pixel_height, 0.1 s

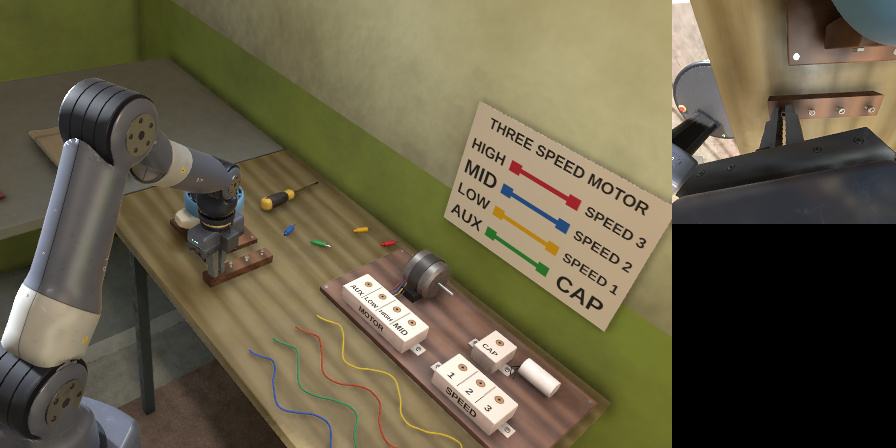R -128 835 921, 1 100 1, 58 -2 81, 7. Base. Camera 869, 9 60 80, 99 -14 0

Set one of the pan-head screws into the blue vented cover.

R215265041500500500493
